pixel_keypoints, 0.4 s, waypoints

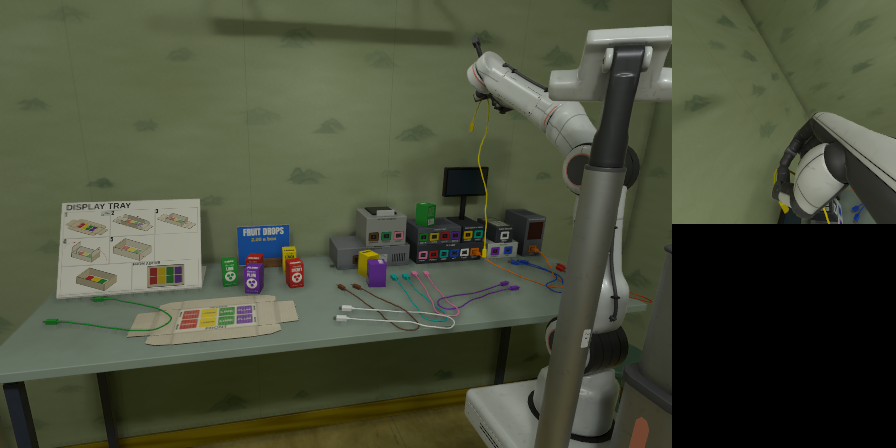R 490 -410 1336, -13 9 99, 98 -13 14, 0, tips 25 56 155, 26 74 157, 10 64 89, -14 61 79, -31 59 72. Base. Camera 1391, 1 -96 -27

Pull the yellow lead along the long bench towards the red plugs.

R667289500645313500651312500t500511494i502489493m500500500r500500500l501500500 B500500500
